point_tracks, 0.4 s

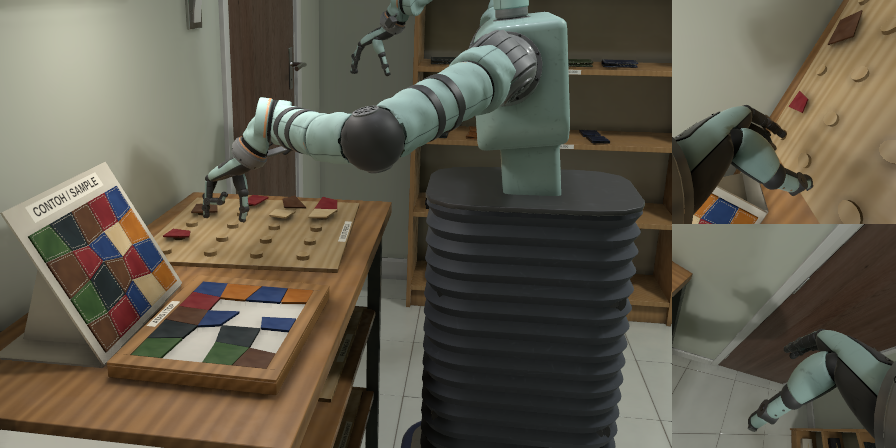R 86 -383 1904, 0 95 30, -81 -18 55, 81, tips 13 -10 103, 18 89 104, 3 90 105. L -205 -18 1392, -5 98 20, 95 11 -30, 40, tips 13 -3 104, 12 -75 106, 5 -37 62. Base. Camera 486, 0 -95 -30
0: (370.1, 20.3, 1.867)
1: (386.4, 71.2, 1.876)
2: (352.7, 68.6, 1.932)
3: (0.013, -0.010, 0.103)
4: (0.018, 0.089, 0.104)
5: (0.003, 0.090, 0.105)
10: (224.2, 147.7, 1.368)
11: (238.0, 214.9, 1.383)
12: (208.3, 211.4, 1.401)
13: (0.013, -0.003, 0.104)
14: (0.012, -0.075, 0.106)
15: (0.005, -0.037, 0.062)
base: (0.000, 0.000, 0.000)

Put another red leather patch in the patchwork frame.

0: (370.1, 20.4, 1.868)
1: (386.5, 71.3, 1.876)
2: (352.8, 68.6, 1.932)
10: (235.0, 137.1, 1.471)
11: (248.7, 199.3, 1.491)
12: (221.3, 196.3, 1.510)
14: (0.013, -0.075, 0.106)
